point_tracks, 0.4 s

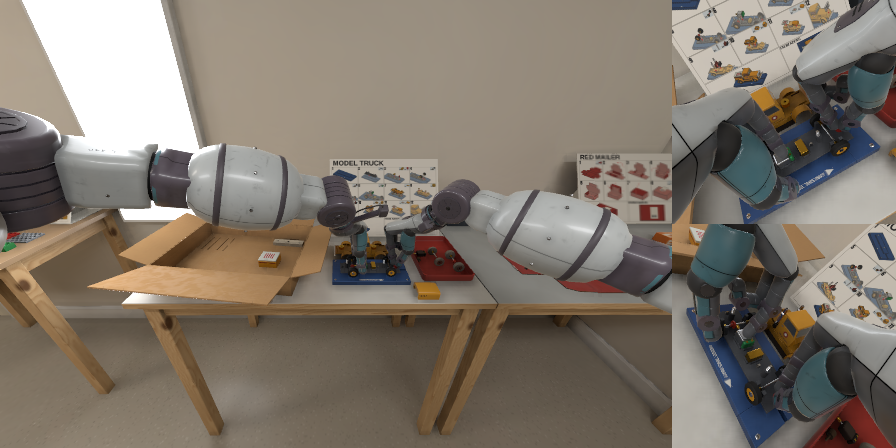R 178 106 700, -3 89 45, -57 -39 72, 0, tips 21 48 153, 25 63 155, 9 55 82. L 75 108 671, 21 91 35, -11 38 -92, 16, tips 21 -32 154, 23 -84 155, 8 -54 93. Base. Head 0 28. Camera 470, 0 -88 -47
0: (401.5, 222.8, 0.646)
1: (397.6, 260.6, 0.693)
2: (392.5, 257.2, 0.707)
3: (0.021, 0.048, 0.153)
4: (0.025, 0.063, 0.155)
5: (0.009, 0.055, 0.082)
10: (353.7, 222.6, 0.629)
11: (361.4, 264.6, 0.655)
12: (361.5, 257.8, 0.688)
13: (0.021, -0.032, 0.154)
14: (0.023, -0.084, 0.155)
15: (0.008, -0.054, 0.093)
base: (0.000, 0.000, 0.000)
head: (-0.001, 0.488)

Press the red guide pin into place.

0: (401.9, 218.4, 0.643)
1: (398.1, 256.8, 0.689)
2: (393.0, 253.5, 0.704)
3: (0.022, 0.058, 0.150)
4: (0.026, 0.055, 0.152)
5: (0.009, 0.056, 0.079)
10: (352.1, 217.9, 0.625)
11: (359.9, 260.7, 0.647)
12: (360.2, 253.9, 0.683)
14: (0.022, -0.087, 0.156)
15: (0.008, -0.055, 0.093)
